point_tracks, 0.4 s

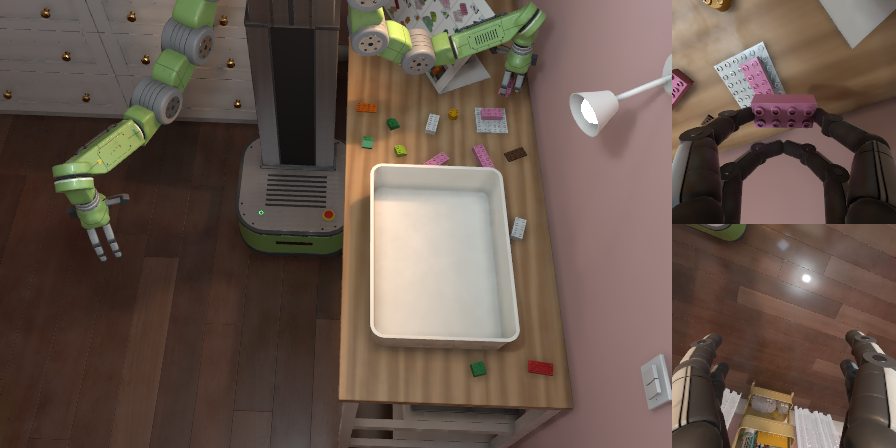R -586 18 1669, -3 48 88, 32 84 -45, 126, tips 18 -74 147, 18 74 147, -18 74 147, -18 -74 147. L 536 -419 1978, 8 51 86, 42 -80 43, 57, tips 19 36 146, 18 -37 146, -18 -6 139, -18 5 139. Base. Camera 1648, 3 -48 -88
0: (90.4, 206.5, 1.564)
1: (100.0, 206.4, 1.702)
2: (109.5, 254.7, 1.637)
3: (0.018, -0.074, 0.147)
4: (0.018, 0.074, 0.147)
5: (-0.018, 0.074, 0.147)
6: (-0.018, -0.074, 0.147)
10: (519.2, 54.9, 1.875)
11: (516.8, 75.1, 1.995)
12: (509.1, 93.0, 1.961)
13: (0.019, 0.036, 0.146)
14: (0.018, -0.037, 0.146)
15: (-0.018, -0.006, 0.139)
16: (-0.018, 0.005, 0.139)
base: (0.000, 0.000, 0.000)

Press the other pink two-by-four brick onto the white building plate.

0: (90.3, 206.4, 1.564)
1: (100.0, 206.3, 1.702)
2: (109.4, 254.6, 1.637)
10: (514.2, 64.6, 1.862)
11: (514.2, 92.1, 1.969)
12: (498.2, 100.1, 1.950)
13: (0.019, 0.003, 0.136)
14: (0.019, 0.009, 0.129)
15: (-0.018, 0.004, 0.134)
16: (-0.018, -0.005, 0.133)
